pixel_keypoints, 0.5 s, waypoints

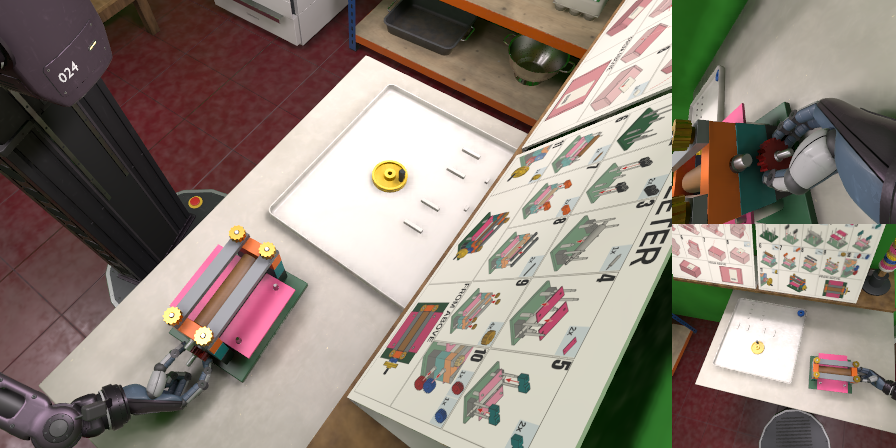R -227 215 751, 49 -74 46, 67 65 34, 33, tips 11 15 104, 22 59 106, 5 61 106, -8 36 47, -18 35 43. Base. Camera 802, -4 -48 -88

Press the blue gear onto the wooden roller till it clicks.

R308803499340679494375717503t502492499i498513500m500512500r500498507l500497506 B500500500
